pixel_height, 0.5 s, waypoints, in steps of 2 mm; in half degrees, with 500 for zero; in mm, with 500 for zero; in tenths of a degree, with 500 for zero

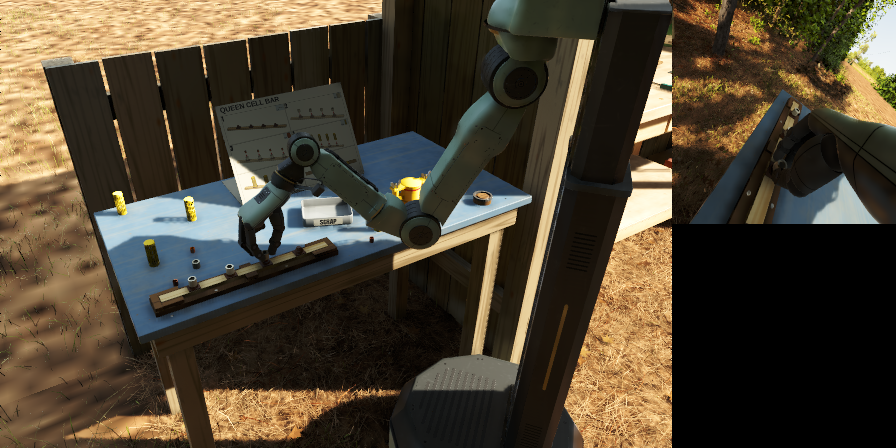R -186 740 1058, 0 100 0, -89 0 -46, 9, tips 19 41 148, 31 69 150, 8 69 150, -13 52 68. Base. Camera 1641, -1 53 85, 100 2 0

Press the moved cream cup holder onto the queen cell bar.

R264251449500500500491t501515496i498493498m500493497r500499500 B500500500
